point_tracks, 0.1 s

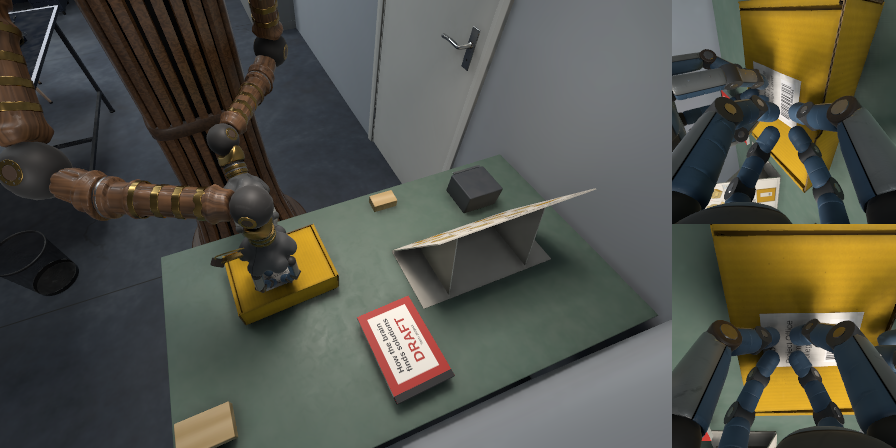R -154 130 846, 1 58 82, 37 -76 53, 23, tips 0 -20 179, 22 0 179, 0 22 179, -21 0 179. L -196 40 888, 36 93 9, -82 27 50, 22, tips 0 21 179, 21 0 178, 0 -21 179, -21 0 179. Base. Camera 849, -2 -58 -81
0: (266.8, 249.7, 0.748)
1: (271.5, 280.3, 0.835)
2: (279.2, 266.4, 0.858)
3: (0.000, -0.020, 0.179)
4: (0.022, 0.000, 0.179)
5: (0.000, 0.022, 0.179)
6: (-0.021, 0.000, 0.179)
10: (246.0, 196.3, 0.877)
11: (257.4, 239.5, 0.899)
12: (268.5, 235.7, 0.878)
13: (0.000, 0.021, 0.179)
14: (0.021, 0.000, 0.178)
15: (0.000, -0.021, 0.179)
16: (-0.021, 0.000, 0.179)
base: (0.000, 0.000, 0.000)

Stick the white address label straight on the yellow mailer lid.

0: (267.0, 249.8, 0.753)
1: (271.2, 281.7, 0.837)
2: (280.1, 265.6, 0.864)
3: (0.000, -0.027, 0.182)
6: (-0.026, -0.002, 0.181)
10: (248.3, 190.5, 0.876)
11: (259.7, 233.9, 0.898)
12: (270.8, 229.9, 0.877)
14: (0.021, 0.001, 0.178)
15: (0.000, -0.020, 0.179)
